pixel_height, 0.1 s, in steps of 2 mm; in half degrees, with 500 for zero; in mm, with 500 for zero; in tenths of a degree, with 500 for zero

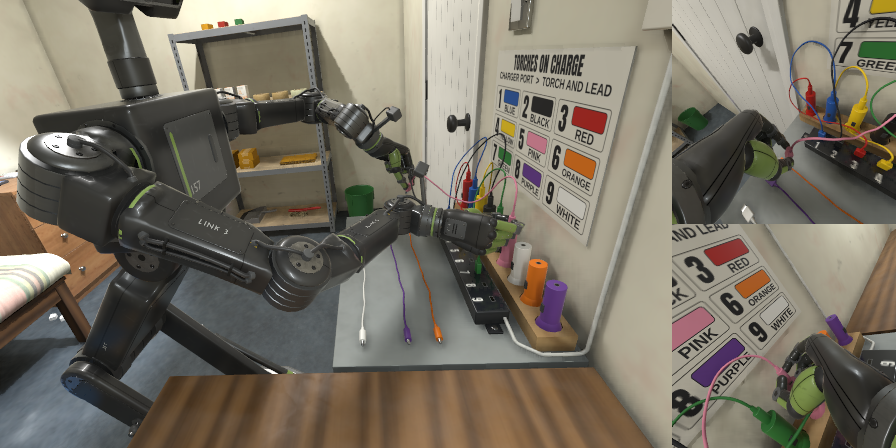R 311 321 577, 95 20 22, 25 -10 -96, 0, tips 20 35 106, 19 56 108, 7 45 64, -10 43 56, -22 42 51. L 154 310 830, 29 93 -24, -63 0 -78, 4, tips 12 -33 125, 16 -60 126, 6 -45 64, -11 -43 57, -22 -41 52. Base. Camera 1241, -5 44 90, 99 11 0

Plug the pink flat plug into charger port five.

R514227455494500500499t501519488i504482488m500500499r500499500l500500500 L407182466500500500496t501490497i500510497m500500500r500500500l500500500 B500500500
